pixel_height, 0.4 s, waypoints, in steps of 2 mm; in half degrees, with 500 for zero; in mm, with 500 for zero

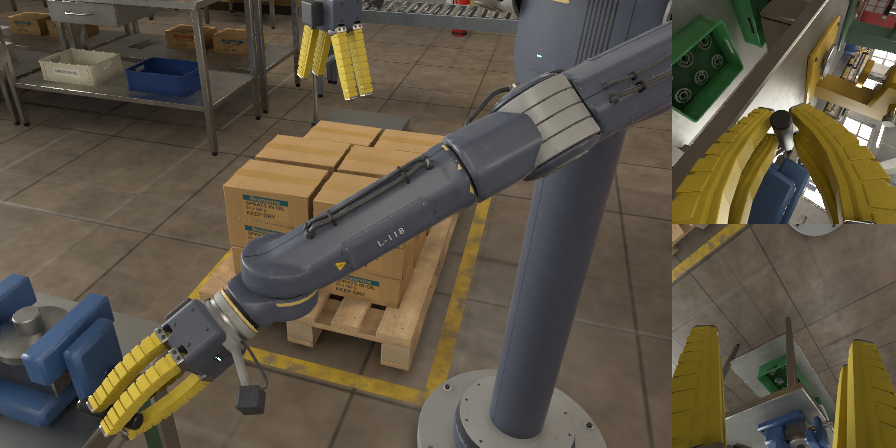R -7 321 935, 0 100 0, 57 0 -83, 110. L -246 504 406, -76 45 -47, -17 -84 -52, 13. Camera 1474, 0 53 85, 100 1 0

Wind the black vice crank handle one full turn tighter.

R332087576 L112402492502500499487
